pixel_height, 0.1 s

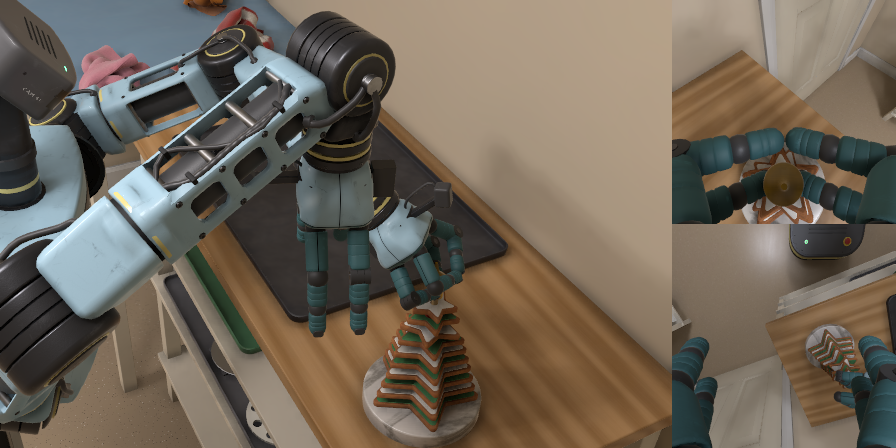R 15 542 629, 0 100 0, -12 0 99, 112, tips 19 -66 131, 19 66 131, -19 66 131, -19 -66 131. L 172 701 789, 71 67 -22, -30 0 -96, 0, tips 19 9 106, 19 -8 105, -19 -14 108, -19 14 108. Base. Camera 912, 2 61 79, 100 -4 0

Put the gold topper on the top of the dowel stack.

R329272369 L454292205500500500499t500500500i500500500m500505497r500495496 B500500500
